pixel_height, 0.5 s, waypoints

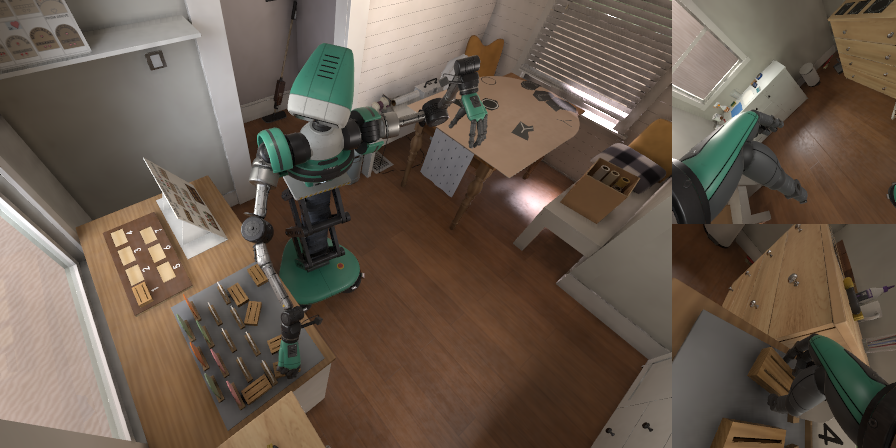R -98 1238 301, -32 94 -9, 29 1 -96, 36, tips 15 12 124, 15 81 125, 6 44 74, -10 40 66, -21 39 59. L 491 676 946, 0 100 0, -45 0 89, 96, tips 15 12 123, 21 -106 124, 4 -106 125, -13 -107 122, -28 -104 102. Base. Camera 1268, 5 79 61, 100 -6 0

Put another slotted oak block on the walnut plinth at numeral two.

R286365029500501500480t500509500i500490500m500500499r500500498l500499500 L461134591500500500500
